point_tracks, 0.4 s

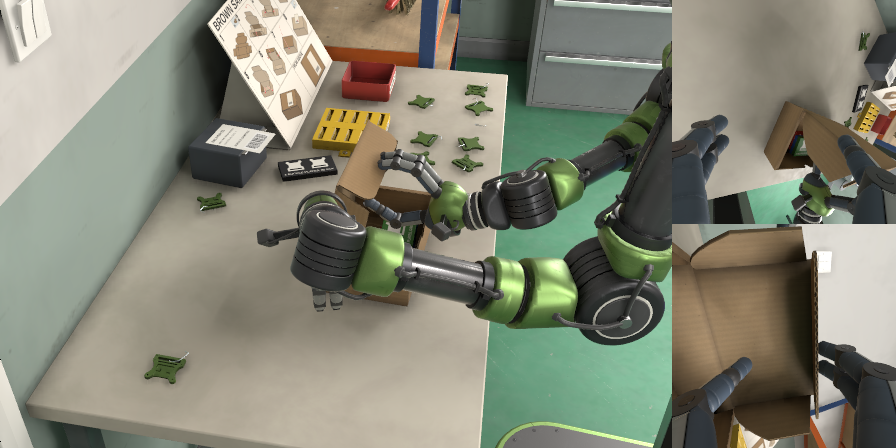R 72 -65 1295, -93 -35 4, 25 -73 -63, 70, tips 0 -44 145, 12 43 146, -12 43 147. L -18 48 1144, -1 37 93, -10 -92 37, 120, tips 0 69 146, 12 -68 146, -12 -68 146. Base. Camera 868, -1 -80 -60
0: (449.5, 208.9, 1.291)
1: (371.8, 203.3, 1.324)
2: (387.9, 160.9, 1.267)
3: (0.000, -0.044, 0.145)
4: (0.012, 0.043, 0.146)
5: (-0.012, 0.043, 0.147)
10: (321.9, 225.3, 1.032)
11: (318.0, 211.4, 1.169)
12: (327.0, 303.6, 1.118)
13: (0.000, 0.069, 0.146)
14: (0.012, -0.068, 0.146)
15: (-0.012, -0.068, 0.146)
base: (0.000, 0.000, 0.000)

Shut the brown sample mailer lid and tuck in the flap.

0: (449.9, 209.1, 1.292)
1: (372.5, 202.9, 1.324)
2: (388.0, 161.8, 1.268)
4: (0.012, 0.040, 0.146)
5: (-0.012, 0.040, 0.147)
10: (329.9, 176.5, 1.094)
11: (324.9, 168.6, 1.231)
12: (333.7, 254.4, 1.179)
14: (0.012, -0.069, 0.147)
15: (-0.012, -0.067, 0.147)
